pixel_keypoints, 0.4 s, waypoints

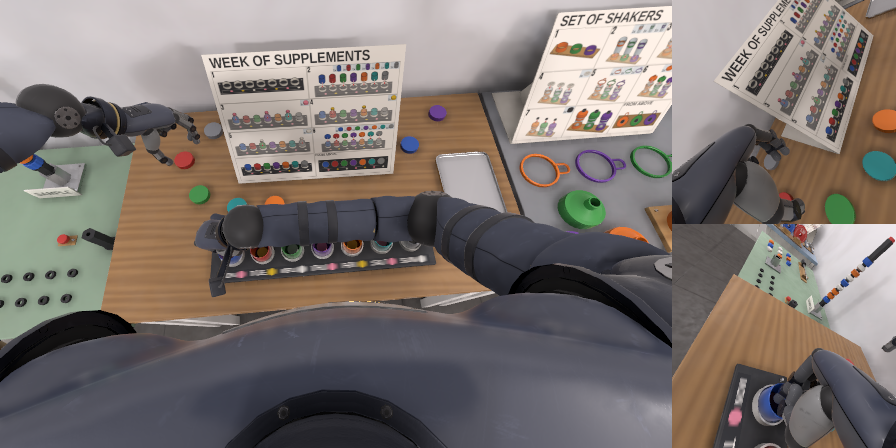R -250 64 647, 1 36 93, -97 -24 10, 0, tips 21 44 80, 18 48 125, 6 44 74, -10 40 66, -22 39 60. L -345 -167 625, 0 36 93, -57 77 -30, 58, tips 15 -10 124, 24 -83 126, 6 -83 125, -10 -40 66, -21 -39 60. Base. Head -6 69. Camera 674, 0 -36 -93

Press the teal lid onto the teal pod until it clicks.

R372517526398543521390540521t500500500i499501500m500500500r500499500l500500500 L310326499333403501356371498t500500500i500500500m500500500r500500500l501500499 B500500500 E500500
